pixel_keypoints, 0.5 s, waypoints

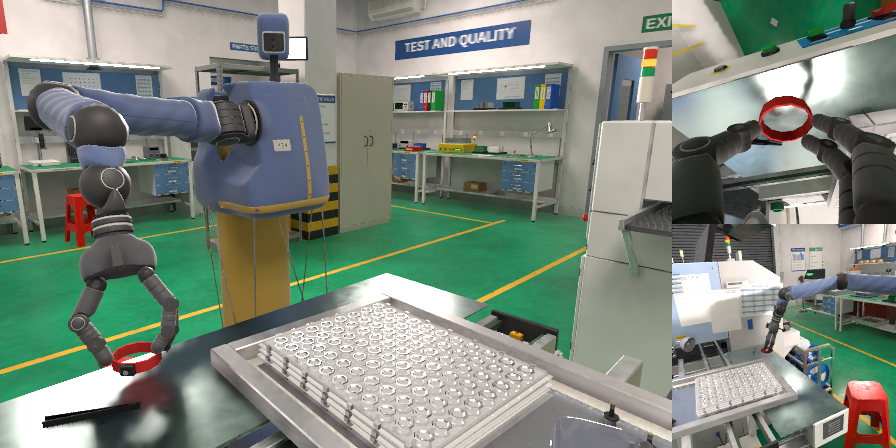R -317 191 726, 23 97 -13, 91 -16 39, 59, tips 0 -41 176, 15 45 178, -15 35 177. Camera 399, 0 -97 -22

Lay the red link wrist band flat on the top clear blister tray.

R328518478319639481363624475t500504499i500491499m500501500
